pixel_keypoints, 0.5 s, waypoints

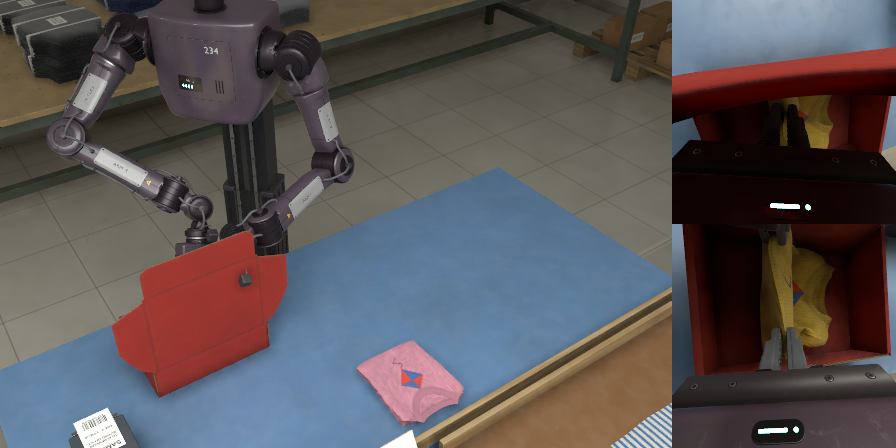R -348 167 1863, 1 100 6, -78 4 -62, 6. L -278 228 1781, -20 92 33, -89 -3 -46, 7. Base. Camera 1350, -1 -80 -60

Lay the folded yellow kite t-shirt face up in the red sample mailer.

R367533508374601510367603513 L397580509387645512400642513 B500500500
